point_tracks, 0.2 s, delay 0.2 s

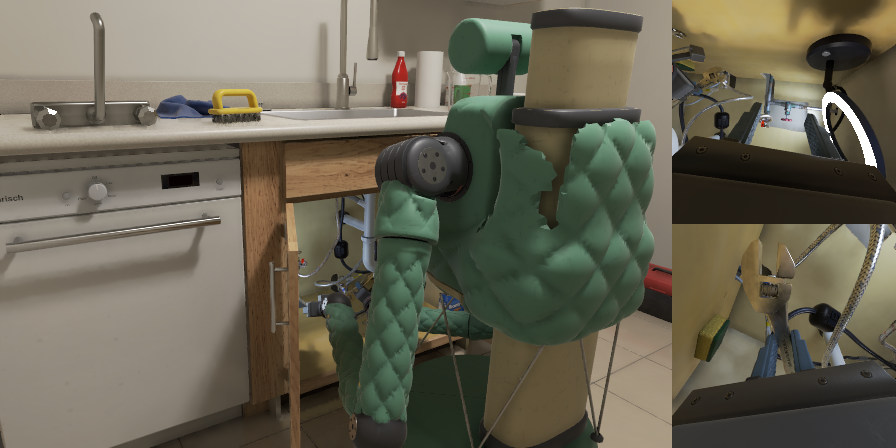R 99 253 1984, -27 -37 89, -67 -59 -45, 21. L -69 291 1664, -35 20 92, -94 -1 -35, 60. Base. Camera 906, 1 -96 -28
0: (369.6, 301.1, 1.878)
1: (362.9, 288.4, 1.994)
2: (356.4, 283.1, 1.975)
10: (326.4, 307.4, 1.554)
11: (303.3, 309.6, 1.650)
12: (325.9, 308.3, 1.678)
base: (0.000, 0.000, 0.000)

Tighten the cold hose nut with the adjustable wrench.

0: (375.7, 296.2, 1.943)
1: (371.5, 285.0, 2.060)
2: (369.0, 281.5, 2.053)
10: (326.5, 307.3, 1.554)
11: (303.3, 309.5, 1.650)
12: (325.9, 308.3, 1.678)
